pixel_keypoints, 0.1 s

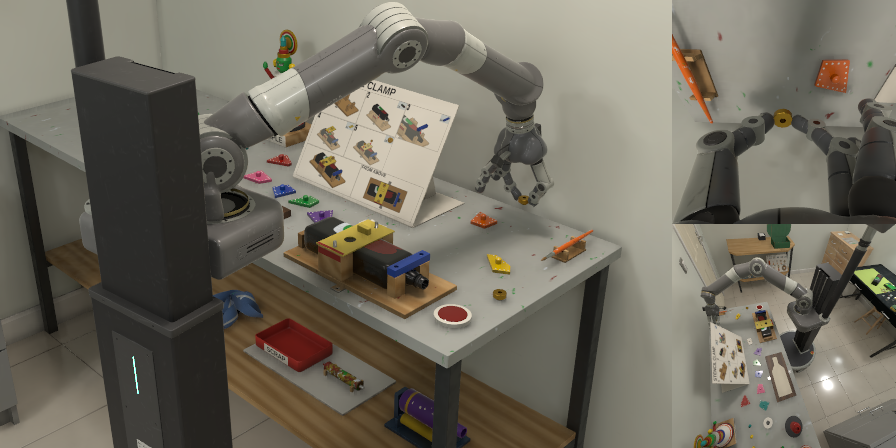R 429 -69 2061, 16 81 56, -68 -32 66, 22, tips 0 -25 175, 30 103 172, 0 20 178, -30 104 172. Base. Camera 950, -1 -89 -45

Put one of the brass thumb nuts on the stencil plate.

R680381482687453484678447480t500503499i500499501m500494498r500499500
